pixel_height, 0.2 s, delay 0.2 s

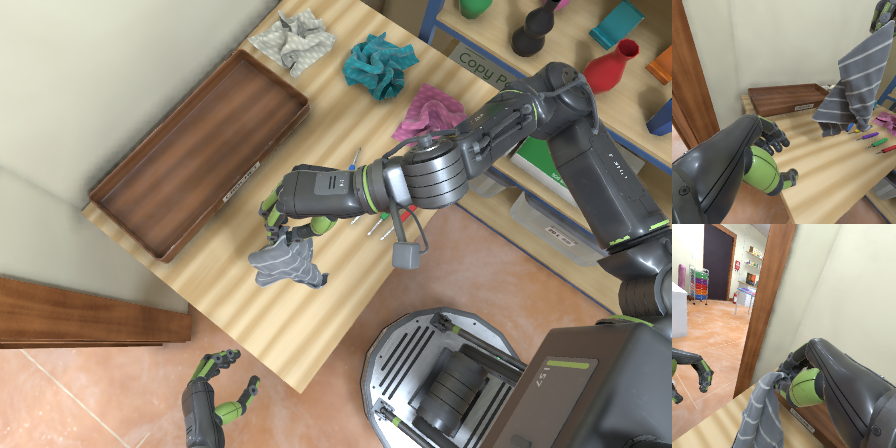R -65 604 140, -44 86 -27, -89 -38 23, 0, tips 16 43 122, 21 56 125, 4 54 124, -12 51 122, -28 53 109. L -146 785 -43, 48 71 51, 68 7 -73, 35, tips 15 -22 124, 21 -72 125, 4 -72 125, -13 -72 122, -28 -75 109. Base. Camera 933, 1 97 25, 100 -1 0

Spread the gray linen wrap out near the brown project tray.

R282234335t501508497i499493498m500499500r500500500l500501500 L240368149500500499501t500500500i500500500m500500500r500501500l500500500 B500500500
